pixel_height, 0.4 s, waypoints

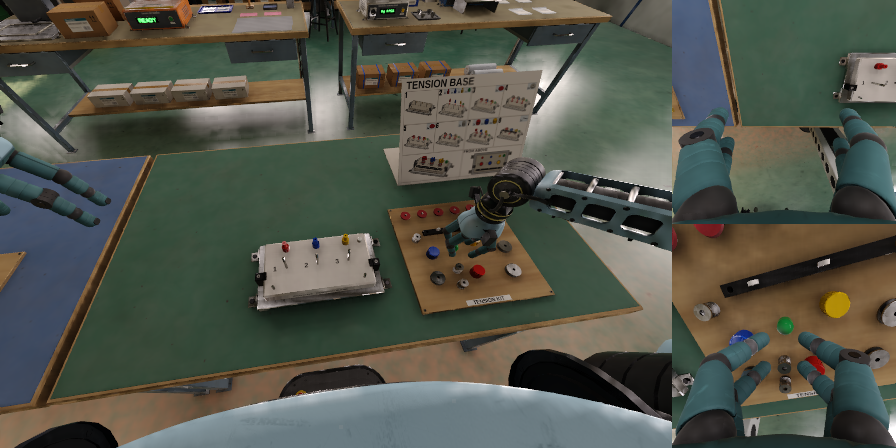R 310 521 302, -1 100 0, 100 1 -7, 29, tips 18 -23 131, 19 23 131, -19 23 131, -19 -23 131. L -401 259 203, 0 100 0, 99 0 13, 112, tips 19 66 131, 19 -66 131, -19 -66 131, -19 66 131. Base. Camera 570, 0 81 58, 100 0 0

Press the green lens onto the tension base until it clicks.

R461246046500499499499t500500500i500500500m500500500r500500500 L040212311 B500500500
